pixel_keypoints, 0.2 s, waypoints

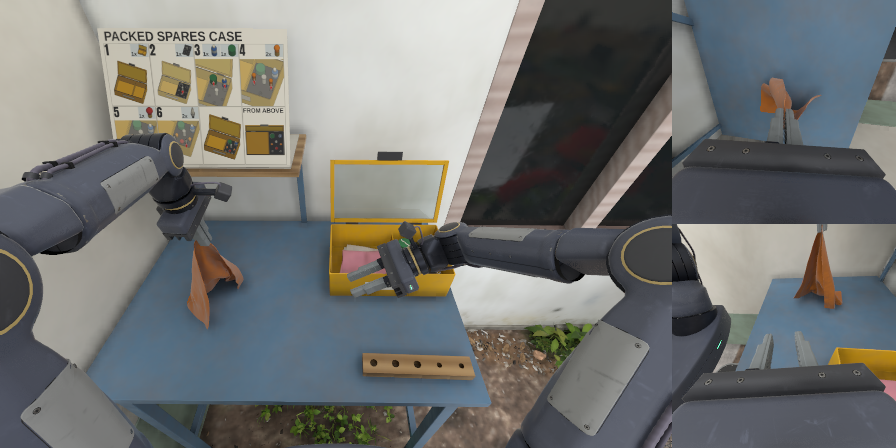R 42 129 613, -90 40 17, -15 -65 74, 31. L -286 32 616, 0 61 79, -7 79 -61, 2. Base. Head 0 41. Camera 697, 0 -75 -66

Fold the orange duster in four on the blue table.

R570556500 L350452447371521450376506458 B500500500
